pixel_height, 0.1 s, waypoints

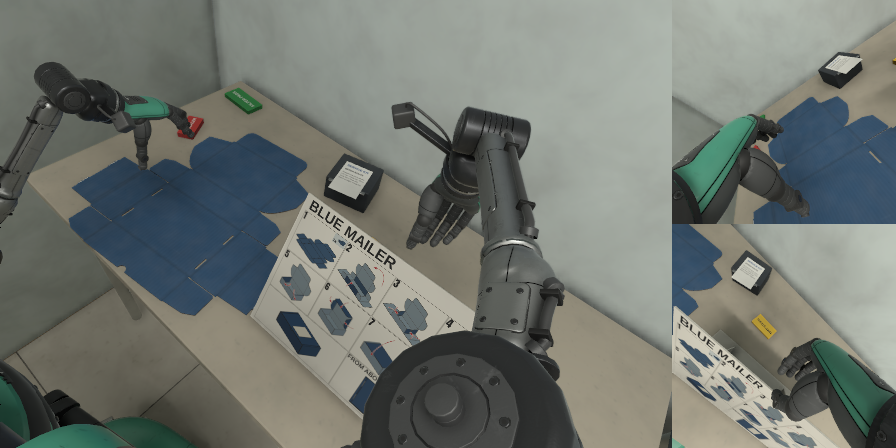R 184 467 375, -27 91 -32, 46 42 78, 25, tips 16 31 122, 21 68 125, 4 74 125, -12 75 122, -28 77 109. L -274 559 632, 10 99 8, -57 13 -81, 96, tips 15 12 123, 21 -106 124, 4 -106 125, -13 -107 122, -28 -104 102. Base. Camera 775, 10 76 64, 99 -13 0

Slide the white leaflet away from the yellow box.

R414238306500500500514t499489502i500505500m500501500r500500500l500500500 L165146216499500500500 B500500500
